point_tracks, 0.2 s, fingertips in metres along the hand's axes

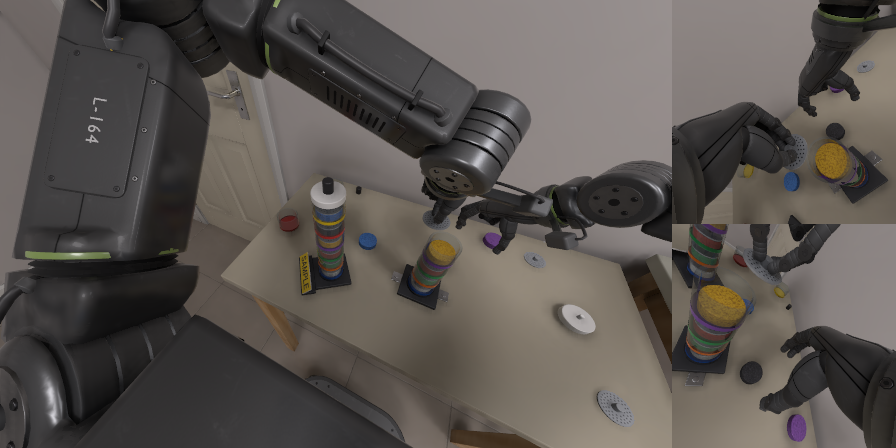R 289 24 453, 1 66 75, -55 -63 55, 66, tips 12 0 104, 20 79 105, 5 79 105, -9 34 56, -18 33 50. L 180 -16 390, 0 65 76, -48 66 -57, 4, tips 13 -29 103, 19 -45 105, 5 -46 105, -8 -36 47, -18 -35 43. Base. Camera 489, 0 -66 -75
0: (513.1, 188.8, 0.362)
1: (498.4, 249.5, 0.429)
2: (459.6, 221.4, 0.476)
3 thumb: (0.012, 0.000, 0.104)
4 index: (0.020, 0.079, 0.105)
5 middle: (0.005, 0.079, 0.105)
6 ring: (-0.009, 0.034, 0.056)
7 little: (-0.018, 0.033, 0.050)
10: (470.1, 152.6, 0.299)
11: (437.0, 218.5, 0.383)
12: (440.0, 209.7, 0.397)
13 thumb: (0.013, -0.029, 0.103)
14 index: (0.019, -0.045, 0.105)
15 middle: (0.005, -0.046, 0.105)
16 ring: (-0.008, -0.036, 0.047)
17 little: (-0.018, -0.035, 0.043)
base: (0.000, 0.000, 0.000)

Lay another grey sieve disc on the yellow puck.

0: (513.3, 188.9, 0.362)
1: (498.5, 249.6, 0.429)
2: (459.7, 221.4, 0.477)
3 thumb: (0.013, 0.000, 0.104)
7 little: (-0.017, 0.033, 0.050)
10: (489.9, 170.3, 0.282)
11: (451.4, 235.0, 0.367)
12: (453.0, 226.6, 0.378)
13 thumb: (0.013, -0.038, 0.101)
14 index: (0.018, -0.041, 0.103)
15 middle: (0.005, -0.041, 0.103)
16 ring: (-0.008, -0.035, 0.047)
17 little: (-0.018, -0.034, 0.043)
